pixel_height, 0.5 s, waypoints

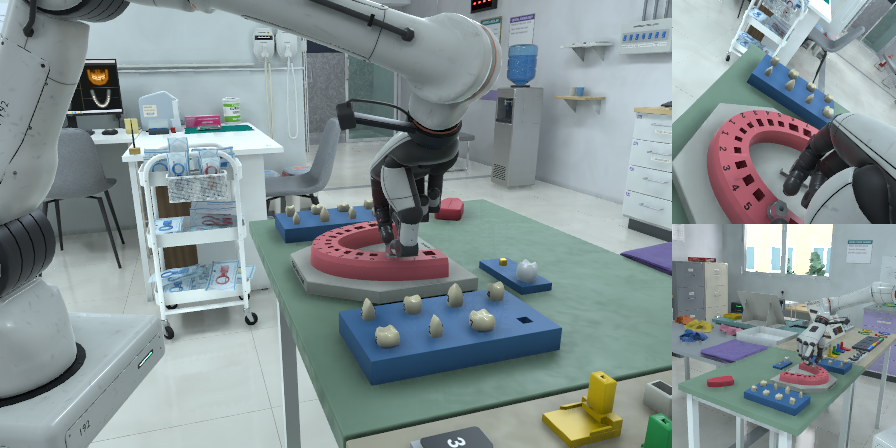R 80 246 686, 0 100 0, -16 0 99, 14, tips 25 42 154, 24 92 156, 9 62 106, -14 57 94, -30 55 85. Base. Camera 301, -1 28 96, 100 2 0

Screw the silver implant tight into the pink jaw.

R393250056500500500492t500505500i501492500m500500500r500500500l500500500
